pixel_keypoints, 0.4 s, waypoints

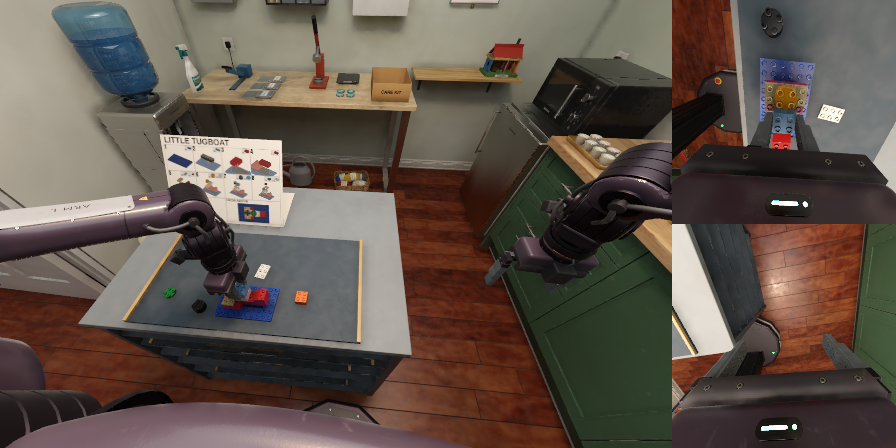R 391 124 511, 0 67 74, 99 12 -11, 110. L -251 167 625, 0 67 74, 10 -74 67, 30. Base. Camera 670, 0 -67 -75

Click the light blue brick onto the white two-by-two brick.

R721536501 L388558503407579510398612495 B500500500
